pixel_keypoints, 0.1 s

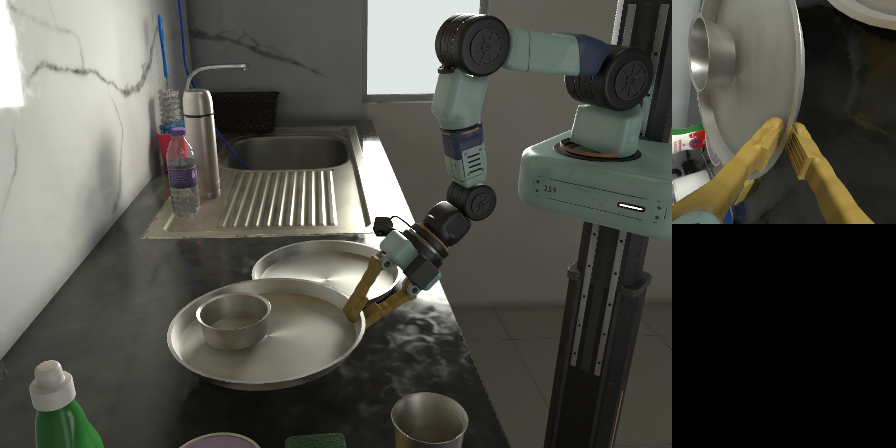R 30 126 826, -69 72 3, 64 60 48, 4. Camera 1340, -1 -93 -37

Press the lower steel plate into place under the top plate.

R580530529516612532525624529
